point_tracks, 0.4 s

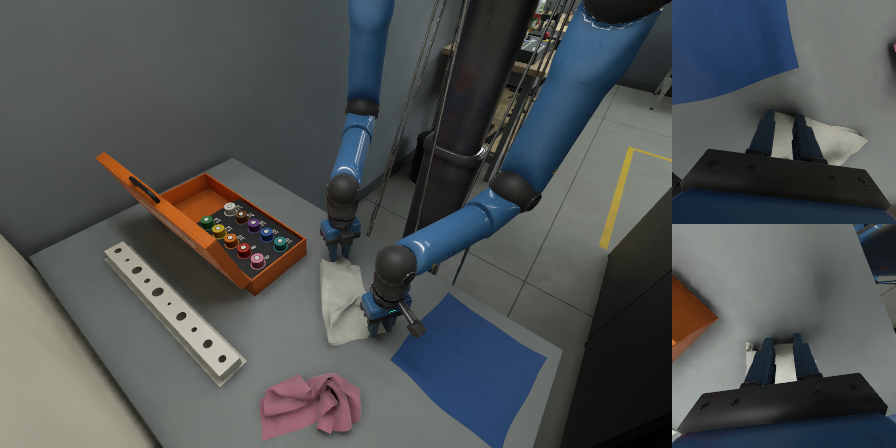R 8 84 902, -4 73 69, 92 -24 31, 27. L 100 238 745, -4 73 69, -94 21 -28, 27. Base. Camera 701, 4 -73 -69
0: (340.0, 221.7, 0.819)
1: (330.0, 255.5, 0.894)
2: (345.5, 251.0, 0.909)
10: (386.3, 296.5, 0.663)
11: (369.4, 329.5, 0.739)
12: (387.8, 323.4, 0.752)
base: (0.000, 0.000, 0.000)

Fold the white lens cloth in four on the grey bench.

0: (339.9, 222.6, 0.822)
1: (329.9, 256.3, 0.897)
2: (345.5, 251.8, 0.911)
10: (385.7, 298.0, 0.665)
11: (369.0, 330.7, 0.740)
12: (387.3, 324.4, 0.754)
